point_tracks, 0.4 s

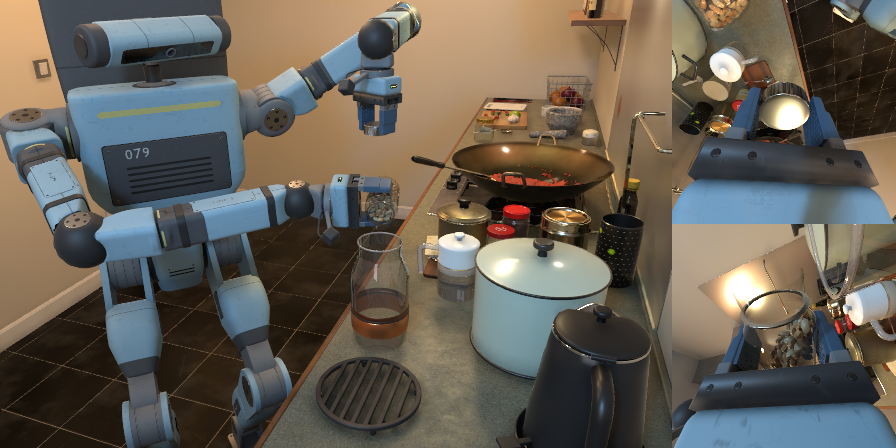R 96 -43 1047, 99 3 -15, 6 83 55, 63. L 87 -208 1137, 3 92 39, -63 -29 72, 52. Camera 640, -3 -92 -40
0: (323.6, 199.7, 1.065)
1: (384.0, 182.6, 1.024)
2: (384.4, 218.9, 1.069)
10: (376.0, 66.0, 1.090)
11: (364.5, 122.1, 1.163)
12: (387.9, 127.4, 1.111)

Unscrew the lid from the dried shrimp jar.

0: (322.7, 197.5, 1.056)
1: (383.5, 184.7, 1.011)
2: (384.3, 212.6, 1.063)
10: (375.9, 65.9, 1.090)
11: (366.1, 122.3, 1.159)
12: (386.2, 126.9, 1.115)
